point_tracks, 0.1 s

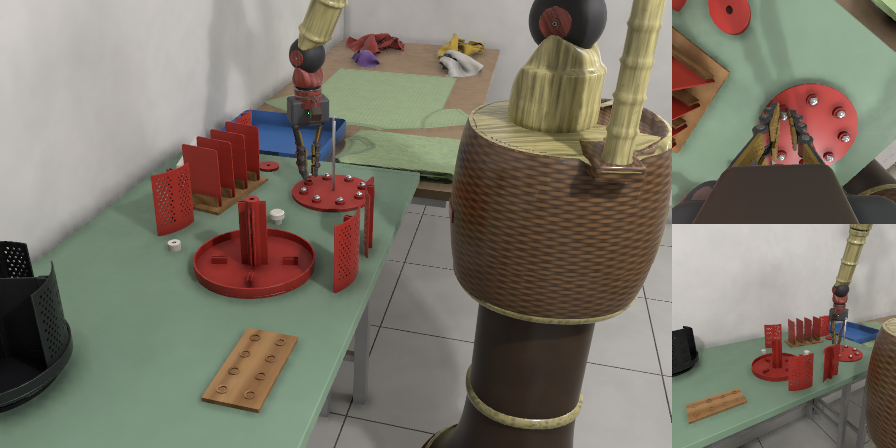R -66 -134 1665, 0 89 46, 95 -13 27, 14. Base. Camera 699, 1 -89 -46
0: (307.2, 120.8, 1.610)
1: (301.2, 168.8, 1.660)
2: (314.7, 167.2, 1.670)
base: (0.000, 0.000, 0.000)

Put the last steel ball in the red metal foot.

0: (307.3, 122.4, 1.612)
1: (302.4, 170.2, 1.664)
2: (313.6, 168.8, 1.672)
